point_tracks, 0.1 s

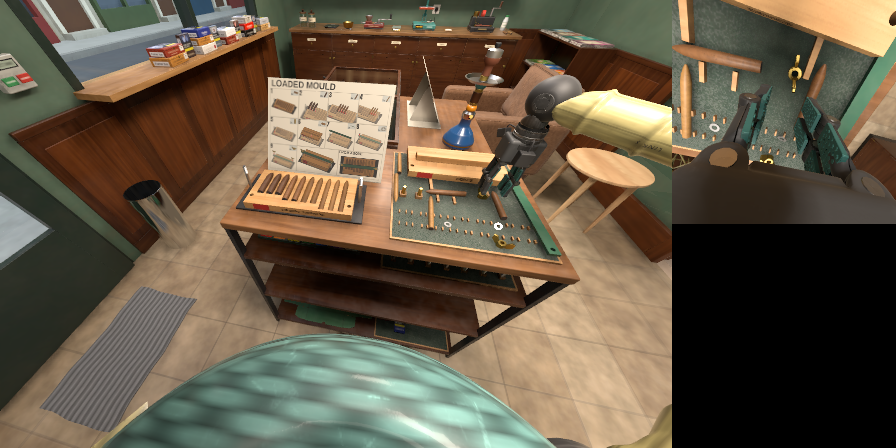R 457 -110 646, 0 67 75, 98 14 -13, 42. Camera 492, 0 -67 -74
0: (518.8, 146.6, 0.557)
1: (481.9, 183.6, 0.650)
2: (505.0, 186.2, 0.642)

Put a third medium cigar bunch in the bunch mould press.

0: (534.7, 149.1, 0.554)
1: (495.6, 186.0, 0.647)
2: (519.2, 188.6, 0.639)
